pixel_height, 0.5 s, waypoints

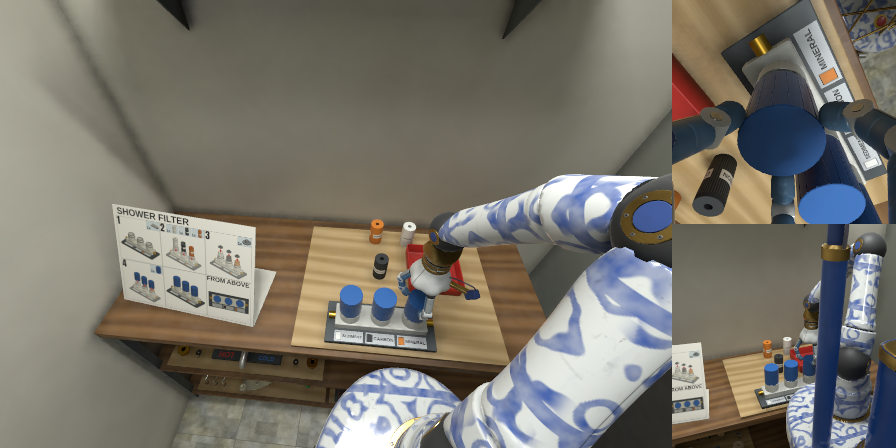R 206 656 357, -1 100 0, -91 -1 -41, 56, tips 0 -37 147, 31 17 147, -32 17 146. Base. Head 5 47. Camera 821, 0 73 68, 100 0 0

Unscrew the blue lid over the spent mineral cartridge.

R420295178500579500511t500495500i505503500m496503500 B500500500
